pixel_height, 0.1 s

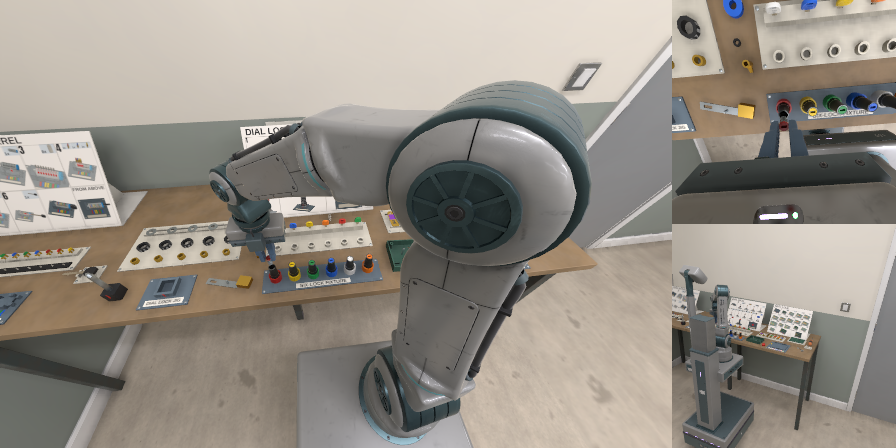R -167 449 321, 0 100 1, 99 0 13, 13. Base. Head -7 46. Camera 562, 0 72 69, 100 0 0

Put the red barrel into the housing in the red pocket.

R267255111500500500487 B500500500 E500500
